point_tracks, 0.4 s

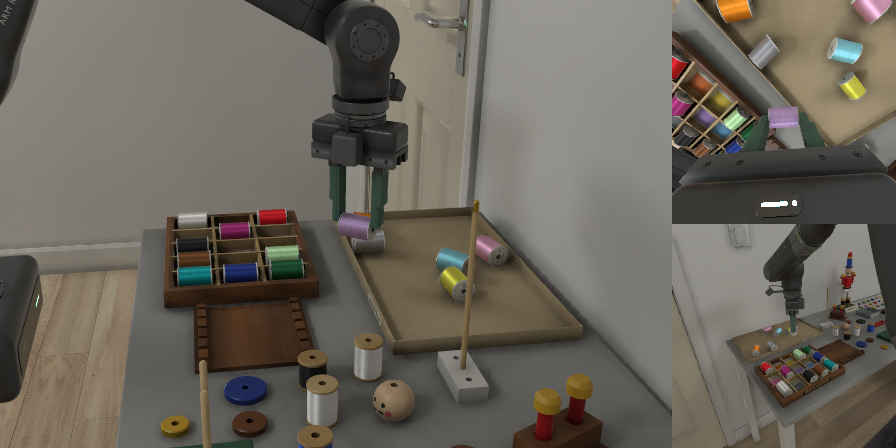R 28 -13 1018, -1 93 38, 90 18 -41, 42. Base. Camera 471, 1 -93 -38
0: (359.0, 121.0, 0.973)
1: (334.9, 208.7, 1.031)
2: (379.4, 217.1, 1.005)
base: (0.000, 0.000, 0.000)

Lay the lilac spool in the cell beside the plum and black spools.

0: (283.5, 114.5, 1.005)
1: (261.9, 202.8, 1.053)
2: (306.8, 204.9, 1.048)
